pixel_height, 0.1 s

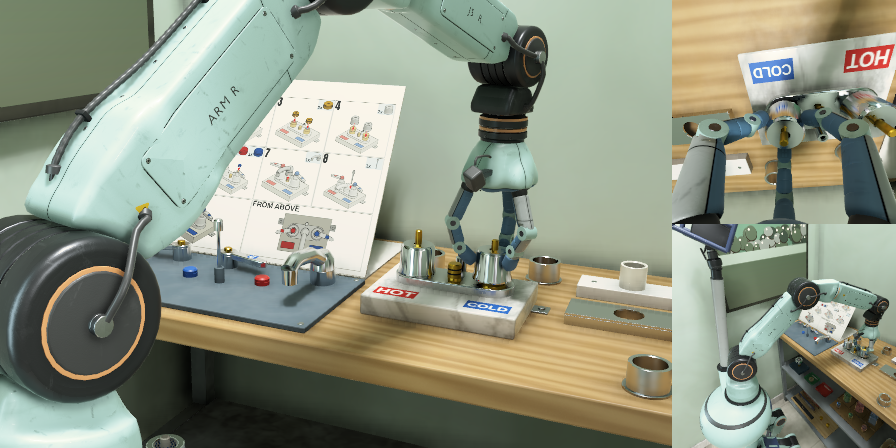R 209 316 1019, 0 100 -1, -49 1 87, 42, tips 0 -28 146, 26 15 146, -25 15 146. Base. Camera 387, 0 26 96, 100 -1 0

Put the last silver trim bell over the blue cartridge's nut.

R493258065500500500485t500515495i480489491m521490491 B500500500
